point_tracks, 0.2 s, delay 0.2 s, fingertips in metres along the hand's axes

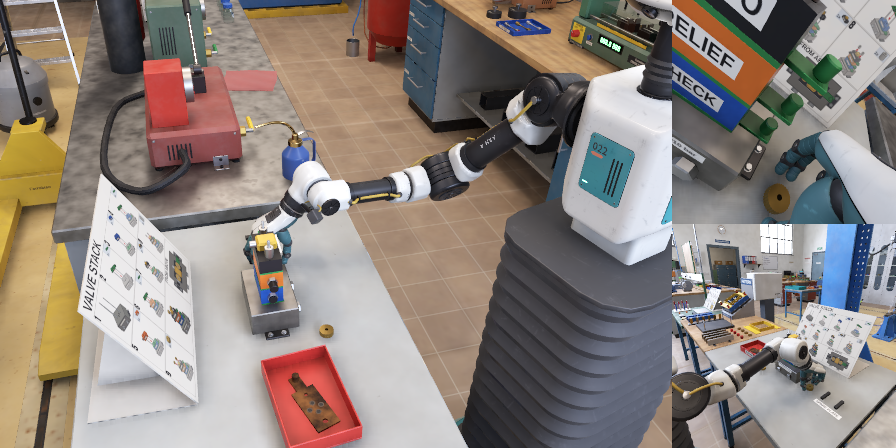R -153 87 1402, -2 82 57, -96 14 -23, 45, tips 15 17 125, 24 76 126, 6 77 126, -10 40 67, -21 39 59. Base. Camera 1725, 2 -82 -58
0: (267.6, 218.0, 1.334)
1: (283.5, 258.0, 1.410)
2: (256.1, 262.2, 1.395)
3 thumb: (0.015, 0.017, 0.125)
4 index: (0.024, 0.076, 0.126)
5 middle: (0.006, 0.077, 0.126)
6 ring: (-0.010, 0.040, 0.067)
7 little: (-0.021, 0.039, 0.059)
base: (0.000, 0.000, 0.000)

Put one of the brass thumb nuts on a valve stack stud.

0: (268.2, 221.3, 1.338)
1: (283.8, 261.0, 1.415)
2: (256.9, 265.1, 1.400)
3 thumb: (0.015, 0.017, 0.124)
4 index: (0.024, 0.076, 0.125)
5 middle: (0.006, 0.077, 0.125)
6 ring: (-0.010, 0.041, 0.066)
7 little: (-0.021, 0.039, 0.060)
